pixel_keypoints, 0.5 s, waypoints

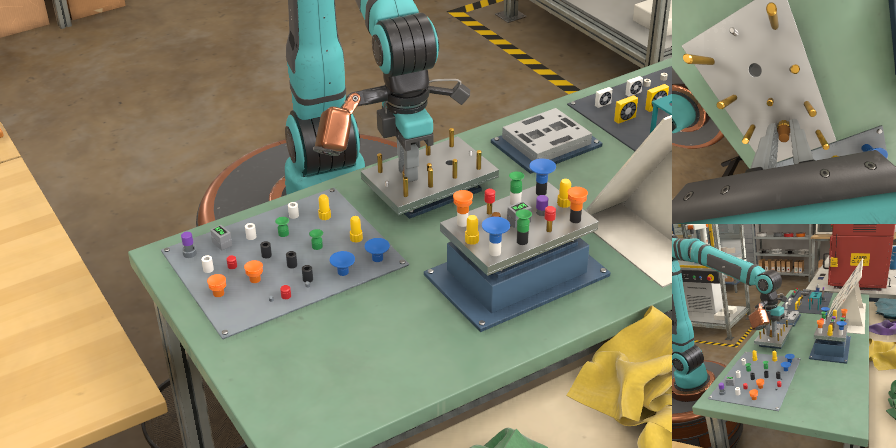R 116 -88 1798, 6 80 60, 29 56 -78, 18. Camera 1068, -6 -80 -60

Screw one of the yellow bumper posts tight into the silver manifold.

R569315497566399501577424494
